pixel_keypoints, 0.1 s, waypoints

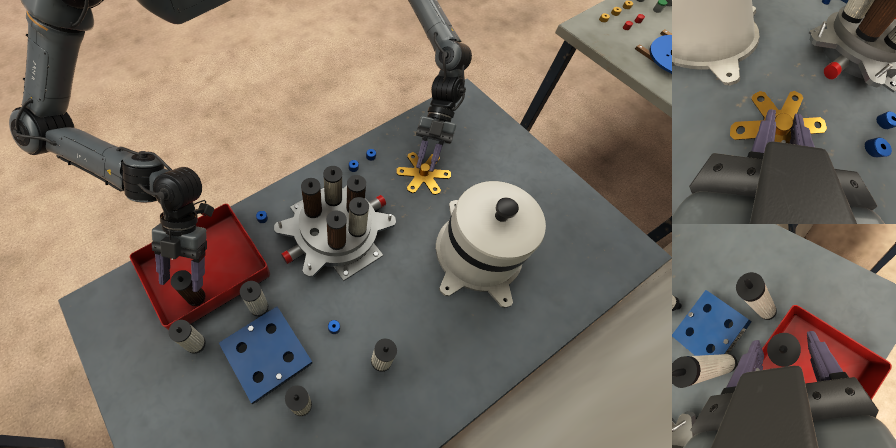R -326 119 922, -12 90 42, -98 -18 11, 64. L 242 -158 1181, -25 96 13, -95 -27 16, 25. Base. Camera 994, -1 -48 -88

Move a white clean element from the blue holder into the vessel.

R341498466362582468324570468 L601346500584411499591414503 B500500500
